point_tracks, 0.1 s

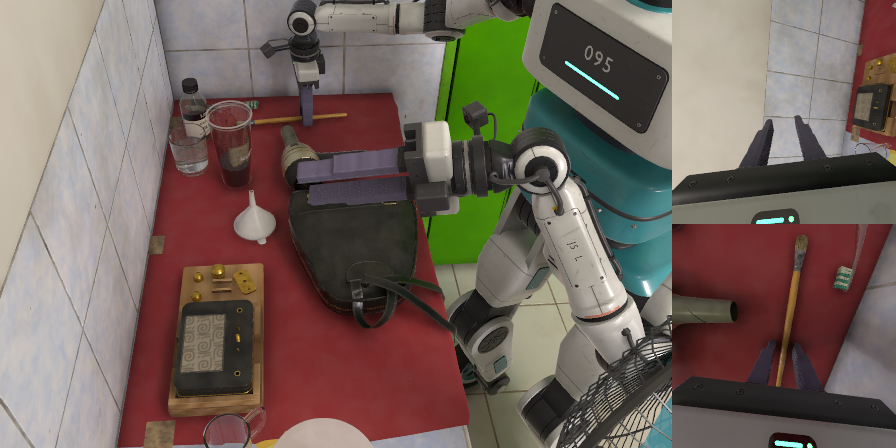R -72 -262 1611, -1 70 72, -17 -71 69, 32. L -26 -48 795, -97 8 23, 24 48 85, 40. Base. Camera 982, 1 -70 -72
0: (304.0, 72.1, 1.525)
1: (306.7, 121.2, 1.593)
2: (303.8, 108.5, 1.629)
10: (413.0, 172.4, 0.767)
11: (319.5, 195.5, 0.820)
12: (306.0, 169.0, 0.770)
base: (0.000, 0.000, 0.000)

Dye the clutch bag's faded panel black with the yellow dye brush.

0: (304.1, 72.5, 1.526)
1: (305.9, 117.5, 1.605)
2: (304.8, 112.6, 1.619)
10: (412.8, 172.4, 0.768)
11: (319.3, 195.5, 0.820)
12: (305.8, 169.0, 0.770)
